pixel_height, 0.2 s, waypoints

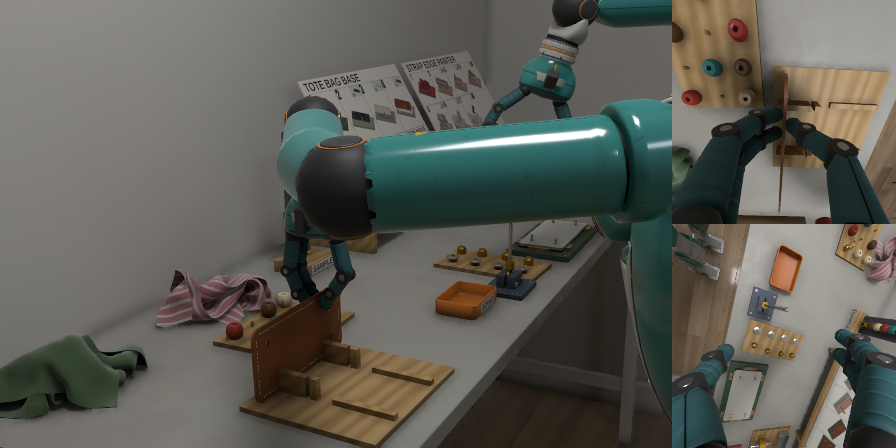R 301 246 1328, -34 94 -3, -93 -33 15, 112, tips 0 -65 145, 12 64 147, -12 64 147. L -34 387 1025, 0 100 0, 85 0 -52, 2, tips 0 10 145, 12 -9 146, -12 -9 146. Base. Camera 484, -1 27 96, 100 3 0

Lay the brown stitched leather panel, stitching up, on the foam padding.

R511145250501489510501t500500500i500500500m500500500 L319297097500500500498t500500501i500505500m500505500
